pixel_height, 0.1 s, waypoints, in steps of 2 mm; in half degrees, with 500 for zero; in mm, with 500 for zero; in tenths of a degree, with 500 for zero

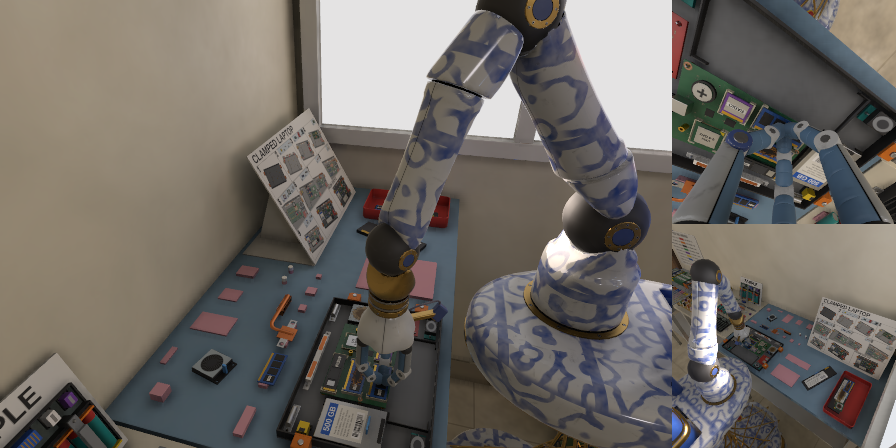R 77 572 492, 0 100 -1, -23 -1 -97, 0, tips 0 -5 146, 5 3 146, -5 3 146. Base. Camera 1401, 0 50 87, 100 0 0

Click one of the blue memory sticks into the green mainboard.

R382370420500500500546t500530478i464479464m535479464 B500500500
